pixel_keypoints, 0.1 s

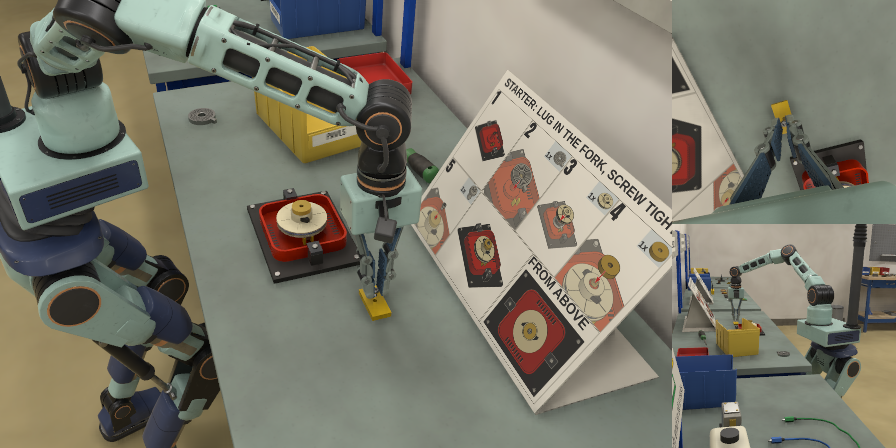R 59 85 976, 0 78 63, -96 18 -22, 9. Base. Camera 729, 0 -78 -63

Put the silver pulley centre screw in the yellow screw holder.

R542495501546587501530592502 B500500500
